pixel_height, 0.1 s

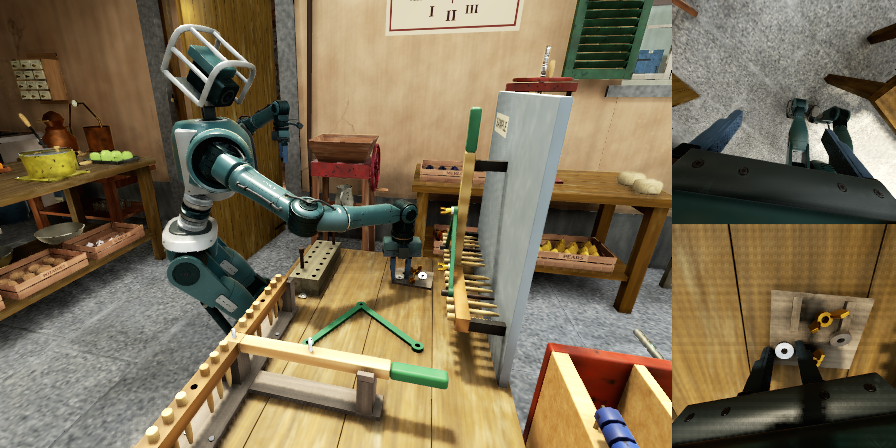R 196 550 955, 0 100 0, 100 0 -3, 31. L -234 293 1541, 0 100 0, 28 0 -96, 110. Base. Camera 571, 0 37 93, 100 1 0

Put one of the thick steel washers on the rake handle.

R399274021500500500469
